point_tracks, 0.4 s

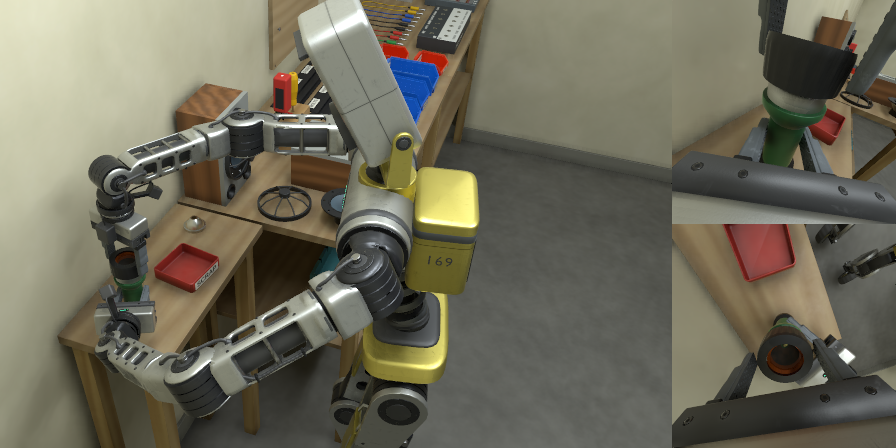R -424 74 1390, -5 78 62, 85 36 -39, 78. L -427 144 1446, -12 -43 89, 99 -3 12, 42. Base. Camera 1960, 4 -78 -62
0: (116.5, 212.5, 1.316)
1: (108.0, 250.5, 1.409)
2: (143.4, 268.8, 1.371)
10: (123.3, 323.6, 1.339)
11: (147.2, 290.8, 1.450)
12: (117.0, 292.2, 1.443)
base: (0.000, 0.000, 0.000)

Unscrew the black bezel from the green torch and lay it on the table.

0: (116.7, 212.4, 1.316)
1: (108.2, 250.6, 1.409)
2: (143.7, 268.7, 1.371)
10: (123.8, 325.2, 1.341)
11: (145.4, 293.1, 1.452)
12: (120.1, 294.3, 1.446)
